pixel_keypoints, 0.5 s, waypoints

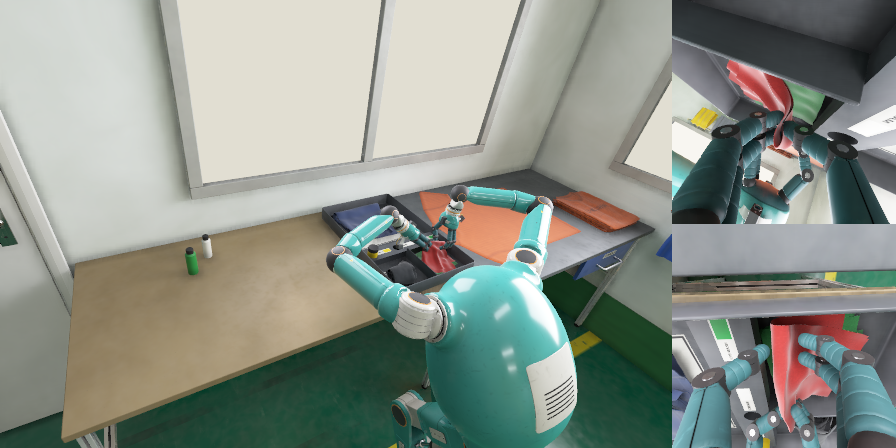R 443 82 1523, -21 85 48, 49 51 -70, 31, tips 0 -25 145, 12 24 147, -12 23 146. L 368 93 1473, 70 54 47, -46 -17 87, 0, tips 0 6 143, 12 -8 145, -12 -9 146. Base. Camera 1727, 8 -83 -55

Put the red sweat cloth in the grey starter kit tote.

R613492498599524495605531501t500506499i500495499m500496499 Lt500484491i500515493m500517492 B500500500
